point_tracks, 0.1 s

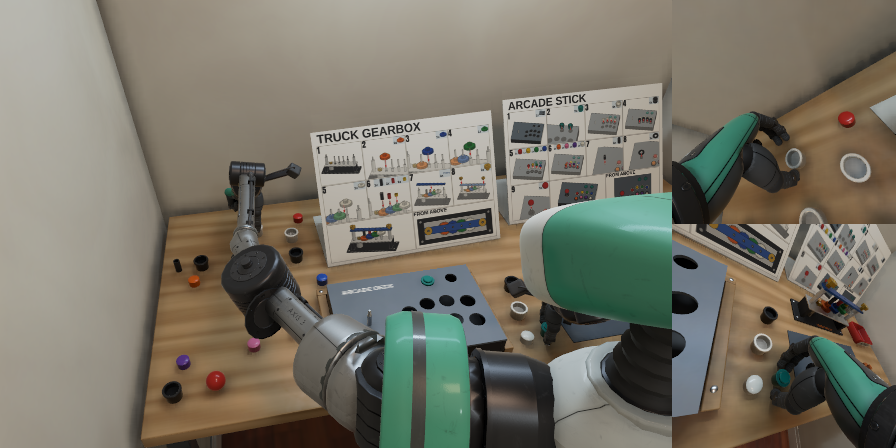R 410 202 961, 2 78 63, 33 -60 73, 33, tips 15 23 124, 24 71 125, 6 71 125, -10 40 67, -22 39 60. L -196 -12 1202, 1 78 62, 34 58 -74, 47, tips 15 -16 125, 24 -77 125, 6 -78 125, -10 -40 66, -21 -39 59. Base. Camera 789, -2 -78 -63
0: (563.9, 284.1, 0.886)
1: (547.1, 338.4, 0.942)
2: (547.7, 317.6, 0.981)
3: (0.015, 0.023, 0.124)
4: (0.024, 0.071, 0.125)
5: (0.006, 0.071, 0.125)
6: (-0.010, 0.040, 0.067)
7: (-0.022, 0.039, 0.060)
10: (247.4, 176.4, 1.127)
11: (256.7, 226.4, 1.177)
12: (250.5, 210.4, 1.226)
13: (0.015, -0.016, 0.125)
14: (0.024, -0.077, 0.125)
15: (0.006, -0.078, 0.125)
16: (-0.010, -0.040, 0.066)
17: (-0.021, -0.039, 0.059)
base: (0.000, 0.000, 0.000)

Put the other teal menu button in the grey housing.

0: (564.6, 283.3, 0.883)
1: (547.7, 333.9, 0.946)
2: (548.1, 320.6, 0.971)
3: (0.015, 0.032, 0.124)
4: (0.024, 0.059, 0.125)
5: (0.006, 0.059, 0.125)
6: (-0.010, 0.040, 0.066)
10: (247.2, 176.1, 1.126)
11: (256.6, 226.2, 1.176)
12: (250.4, 210.1, 1.226)
13: (0.016, -0.016, 0.124)
17: (-0.021, -0.039, 0.058)
